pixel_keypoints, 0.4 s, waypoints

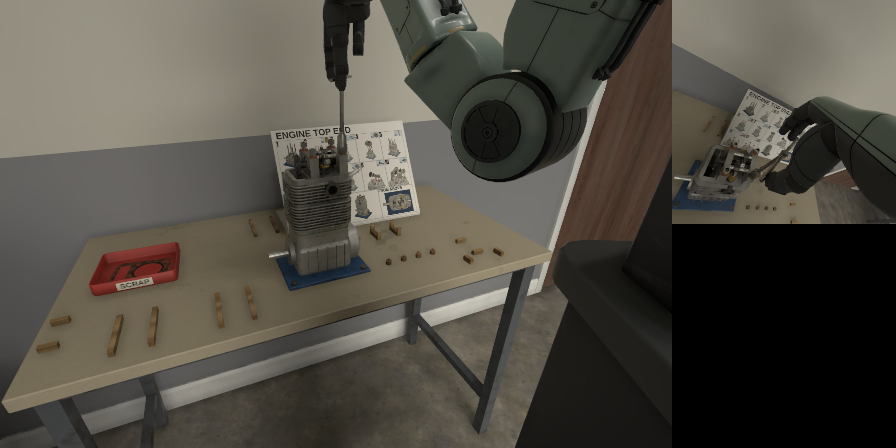R 5 -275 631, 0 84 54, -7 -54 84, 70, tips 19 11 148, 31 101 150, 8 101 150, -13 48 79. Base. Camera 1218, -1 -90 -45

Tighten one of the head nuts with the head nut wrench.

R517163487496281522510272483t500513501i500489500m500487500r500500500 B500500500
